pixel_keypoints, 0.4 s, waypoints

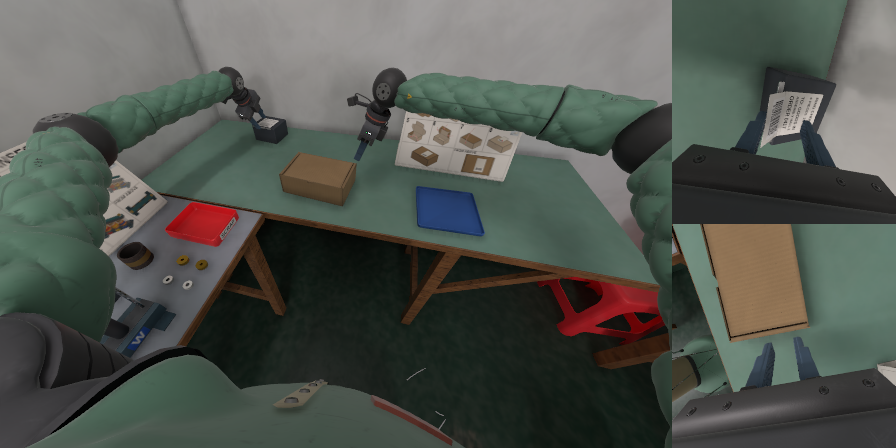R 77 -231 736, -29 56 78, 31 -71 63, 28. L -338 -459 998, 18 23 96, 32 -93 17, 48. Base. Camera 545, 0 -66 -75

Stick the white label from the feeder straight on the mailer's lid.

R538344499 L408315500425342496423348504 B500500500
